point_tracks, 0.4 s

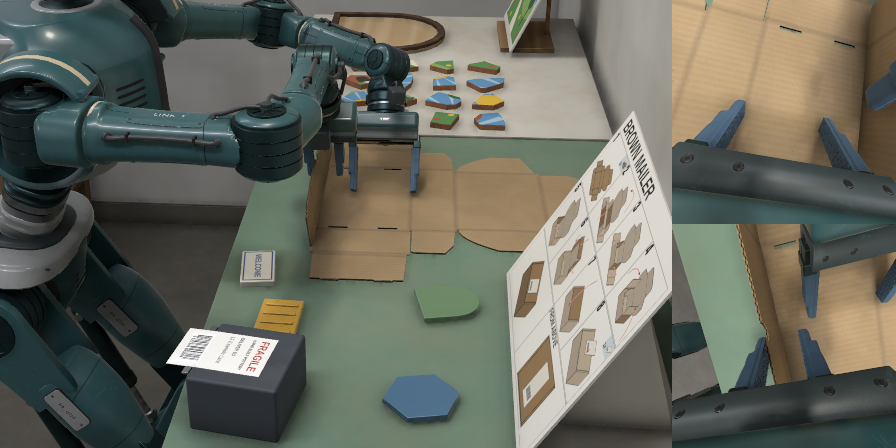R -17 -93 1765, 6 69 73, 100 0 -9, 35. L 79 -66 1810, -4 99 -14, -100 -3 8, 88. Base. Camera 814, -1 -88 -47
0: (319.0, 109.6, 1.678)
1: (307.7, 165.7, 1.768)
2: (341.4, 165.7, 1.763)
10: (384.8, 113.6, 1.827)
11: (350.1, 182.8, 1.815)
12: (415.0, 184.4, 1.806)
base: (0.000, 0.000, 0.000)

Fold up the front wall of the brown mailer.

0: (320.2, 113.1, 1.681)
1: (317.4, 169.0, 1.768)
2: (329.6, 169.3, 1.767)
10: (382.9, 120.9, 1.832)
11: (347.5, 190.0, 1.822)
12: (413.0, 191.9, 1.812)
